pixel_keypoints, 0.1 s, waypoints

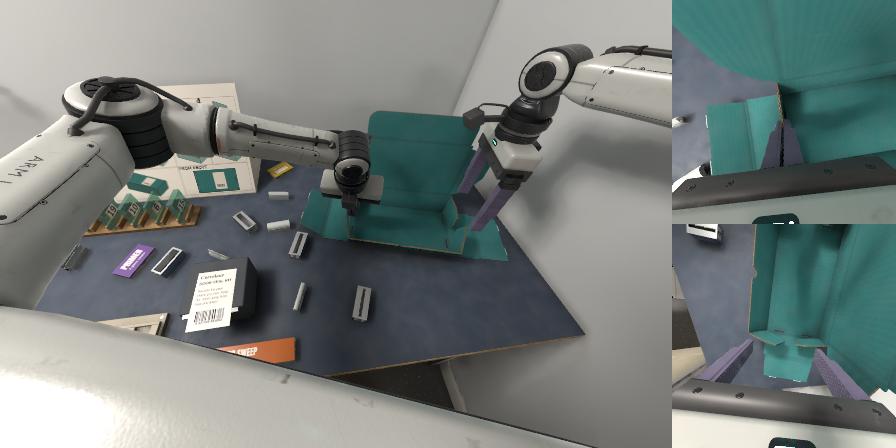R 306 -42 510, 0 66 75, 16 -74 65, 112. L 46 -37 623, 8 31 95, 98 15 -13, 2. Base. Head 12 52. Camera 506, 0 -62 -79

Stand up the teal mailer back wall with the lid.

R661403503639503504626443502 L516452510520482507510479508 B500500500 E499500
